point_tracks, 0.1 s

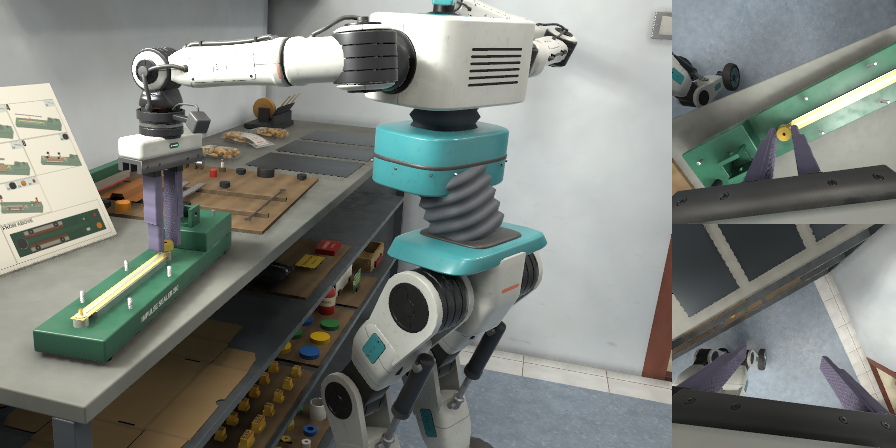R 289 -345 1896, -5 95 30, 80 -14 58, 128. L -265 25 1063, -5 95 30, -51 23 -83, 25. Base. Camera 428, 5 -95 -30
0: (444.2, 53.4, 1.859)
1: (420.2, 98.9, 1.853)
2: (458.5, 97.0, 1.939)
10: (161.5, 163.0, 1.028)
11: (153.2, 242.7, 1.044)
12: (174.0, 235.3, 1.082)
base: (0.000, 0.000, 0.000)

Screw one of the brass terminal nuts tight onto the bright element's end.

10: (161.9, 163.1, 1.028)
11: (159.3, 240.6, 1.055)
12: (168.4, 237.4, 1.072)
